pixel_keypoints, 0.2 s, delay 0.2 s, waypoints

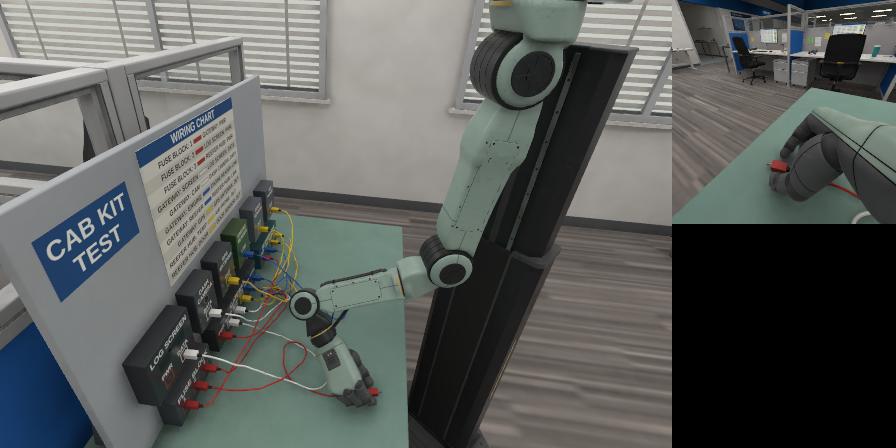R 82 402 870, 54 68 50, 11 53 -84, 15, tips 21 32 148, 20 81 150, 8 52 89, -13 48 80. Base. Camera 816, 4 -85 -53

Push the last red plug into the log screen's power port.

R506710502531738498534754505t499504500i501494500m500500500r500500500 B500500500
